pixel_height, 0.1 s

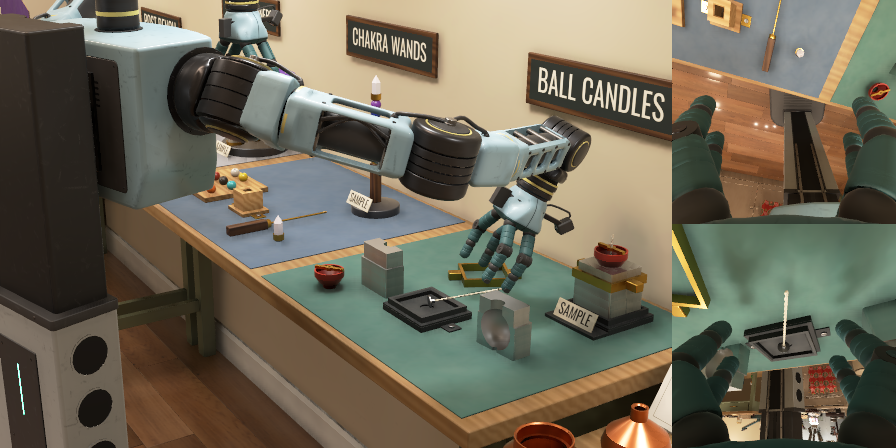R 230 572 1439, -49 87 -10, 20 0 -98, 88, tips 19 -52 131, 19 52 131, -19 52 131, -19 -52 131. L -166 347 1758, 0 100 0, 73 0 -69, 112, tips 19 66 131, 19 -66 131, -19 -66 131, -19 66 131. Camera 643, 0 33 94, 100 1 0

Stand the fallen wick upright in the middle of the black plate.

R486266069500501500492t500507500i500494500m500495500r500506500 L244085295500500500500
